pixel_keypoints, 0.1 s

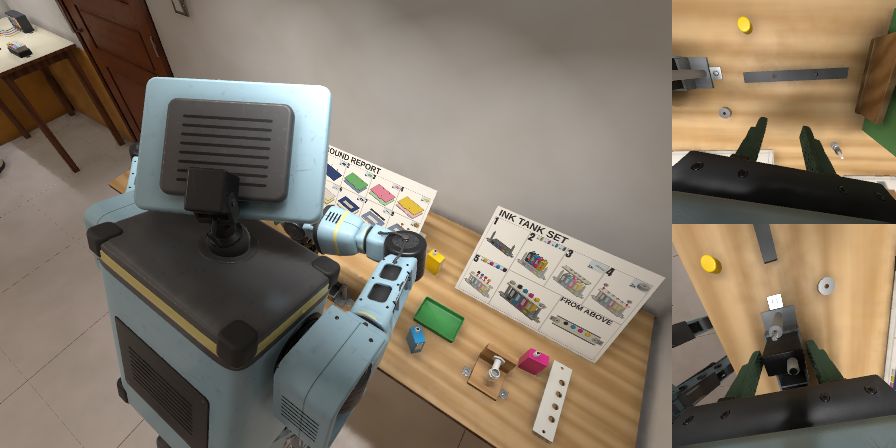R -95 129 1141, 2 63 77, 57 -64 51, 60. L -218 -25 1217, 1 64 77, -66 -57 49, 46. Base. Camera 1037, -1 -63 -77

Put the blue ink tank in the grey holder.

R466522492 L430450500 B500500500
